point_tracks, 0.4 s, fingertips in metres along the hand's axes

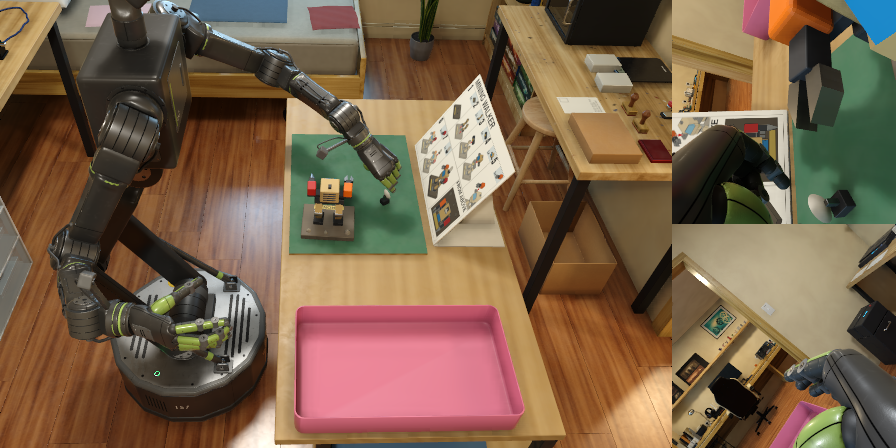R -224 140 1059, 85 -38 37, 53 56 -64, 96, tips 15 -12 123, 21 106 124, 4 106 125, -13 107 122, -28 104 102. L 139 -109 1623, 38 46 80, -52 -61 60, 20, tips 15 -22 124, 15 -71 125, 7 -44 74, -10 -40 66, -21 -39 59. Base. Camera 1963, 4 -70 -72
0: (143.1, 332.0, 1.015)
1: (196.3, 281.7, 1.096)
2: (221.8, 323.7, 1.021)
3 thumb: (0.015, -0.012, 0.123)
4 index: (0.021, 0.106, 0.124)
5 middle: (0.004, 0.106, 0.125)
6 ring: (-0.013, 0.107, 0.122)
7 little: (-0.028, 0.104, 0.102)
10: (371.1, 159.0, 1.527)
11: (381.7, 178.9, 1.635)
12: (390.1, 187.3, 1.611)
13 thumb: (0.015, -0.022, 0.124)
14 index: (0.015, -0.071, 0.125)
15 middle: (0.007, -0.044, 0.074)
16 ring: (-0.010, -0.040, 0.066)
17 little: (-0.021, -0.039, 0.059)
base: (0.000, 0.000, 0.000)

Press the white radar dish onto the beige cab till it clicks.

0: (143.2, 332.2, 1.015)
1: (196.4, 281.8, 1.096)
2: (221.9, 323.7, 1.021)
10: (370.8, 160.3, 1.530)
11: (381.4, 180.0, 1.638)
12: (389.9, 188.5, 1.614)
13 thumb: (0.015, -0.022, 0.125)
14 index: (0.015, -0.072, 0.125)
15 middle: (0.007, -0.044, 0.075)
16 ring: (-0.010, -0.040, 0.067)
